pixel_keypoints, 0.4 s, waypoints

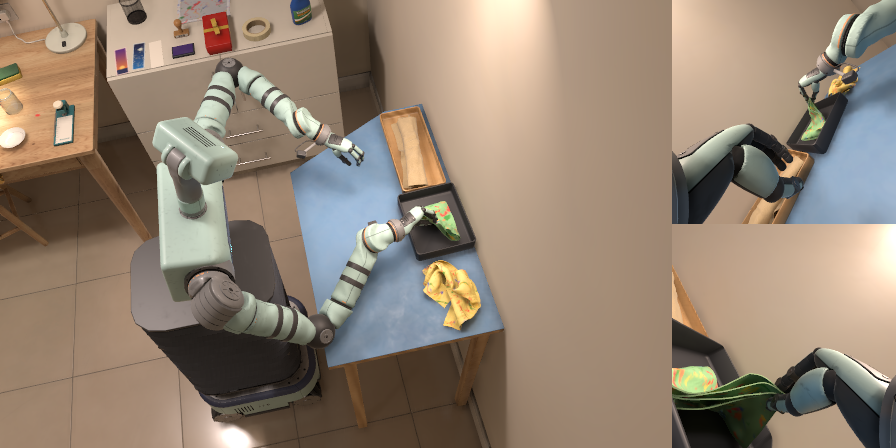R 273 -14 1760, 74 15 65, 50 -77 -40, 1, tips 13 28 106, 19 42 106, 2 41 107. L 53 -186 1854, 44 56 70, -85 0 53, 20, tips 13 -23 105, 18 -56 105, 3 -55 105. Base. Camera 1616, -9 -52 -85

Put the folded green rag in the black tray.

R565491507589508509592502511t501517495i498491496m501494497 L499368500512408499521407502t500500500i500500500m500500500 B500500500
